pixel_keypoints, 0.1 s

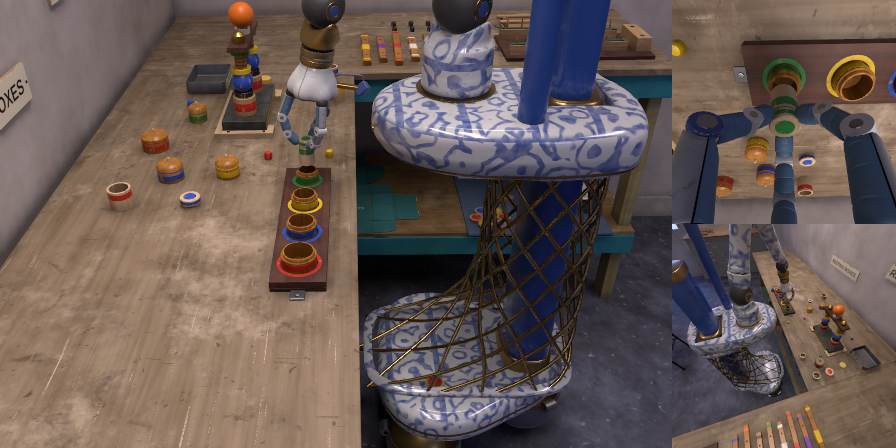R -56 -159 1280, -14 84 53, -52 40 -76, 21, tips 0 -18 144, 16 10 145, -16 9 145. Base. Camera 1517, -2 -83 -55

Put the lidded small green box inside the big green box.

R477286501477369504461382497t500533476i459475460m541477461 B500500500
